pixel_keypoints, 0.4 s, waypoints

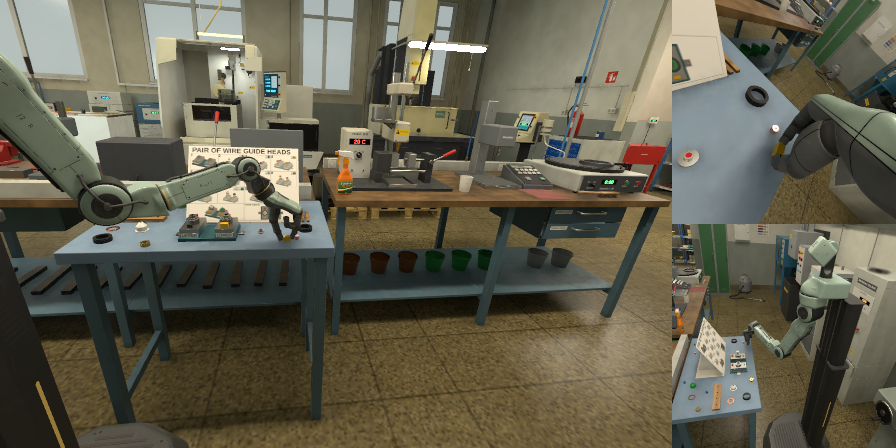R -165 36 1056, -5 93 37, 93 -9 36, 9, tips 20 36 149, 21 75 151, 8 53 79, -14 50 71. Base. Camera 1320, 5 -93 -37

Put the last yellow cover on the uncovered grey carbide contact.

R432444483430496486435496482t501509498i501491498m500501497r500501497
